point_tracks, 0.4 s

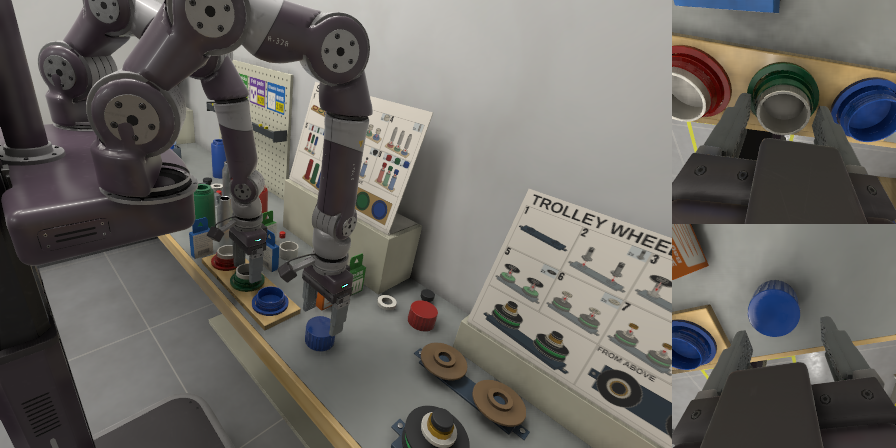R -28 188 753, -11 88 46, 65 41 -63, 76. L -221 112 915, -11 88 46, 64 42 -64, 69. Base. Camera 598, 10 -88 -46
0: (327.6, 266.2, 0.699)
1: (307.3, 301.8, 0.784)
2: (336.9, 328.6, 0.723)
10: (246.4, 225.6, 0.860)
11: (255.3, 277.0, 0.887)
12: (237.8, 259.2, 0.944)
base: (0.000, 0.000, 0.000)

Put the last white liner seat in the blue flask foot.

0: (326.2, 259.7, 0.705)
1: (306.3, 295.7, 0.790)
2: (335.6, 321.8, 0.729)
10: (245.8, 219.3, 0.860)
11: (254.7, 270.9, 0.887)
12: (237.4, 253.4, 0.944)
